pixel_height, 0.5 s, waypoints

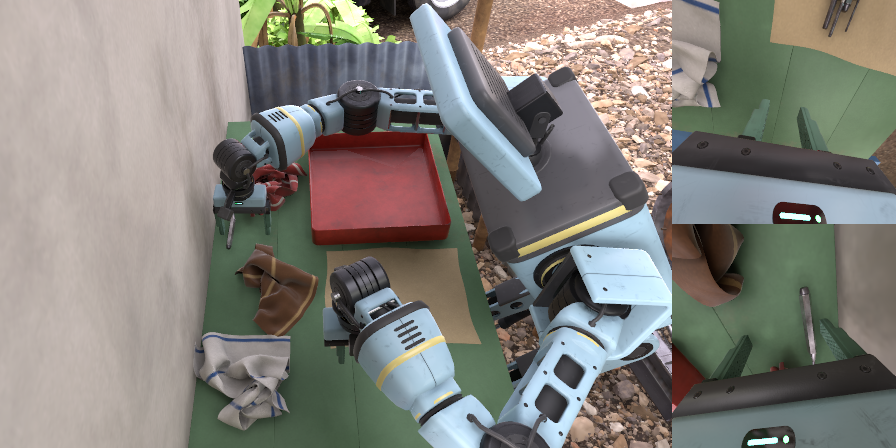R -213 958 873, -2 100 -1, -100 -2 -1, 95. L 35 872 492, 0 100 1, 100 0 5, 40. Base. Camera 974, 0 73 68, 100 0 0

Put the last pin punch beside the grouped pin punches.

R242228016500500500468 L355354102 B500500500
